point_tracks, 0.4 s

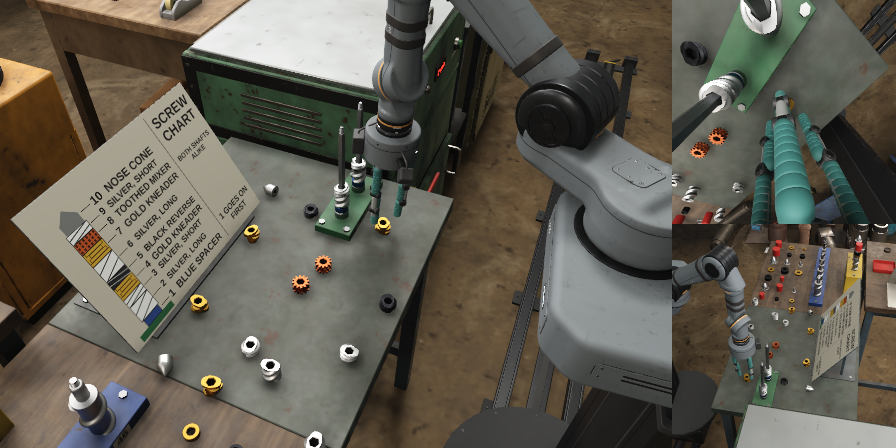R 95 -31 1142, -4 71 70, 57 -56 60, 45. Base. Camera 841, -1 -71 -70
0: (388.0, 161.2, 1.058)
1: (373.2, 216.8, 1.123)
2: (390.0, 199.3, 1.162)
base: (0.000, 0.000, 0.000)

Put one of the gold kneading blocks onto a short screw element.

0: (382.4, 162.8, 1.055)
1: (367.3, 220.0, 1.115)
2: (384.4, 202.2, 1.158)
